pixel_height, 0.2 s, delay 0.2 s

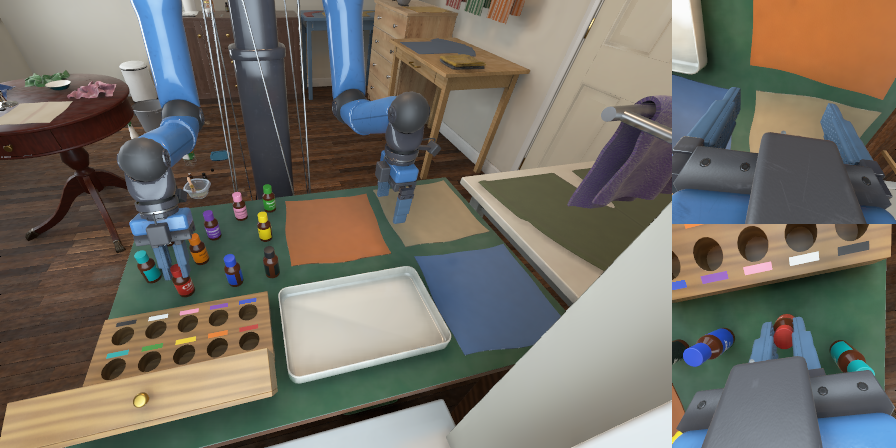R -306 496 398, 8 94 -33, -97 0 -24, 21. L 146 456 581, 0 100 0, -25 0 97, 94. Base. Camera 569, 2 67 74, 100 -3 0

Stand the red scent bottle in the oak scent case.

R175267083500500500479 B500500500
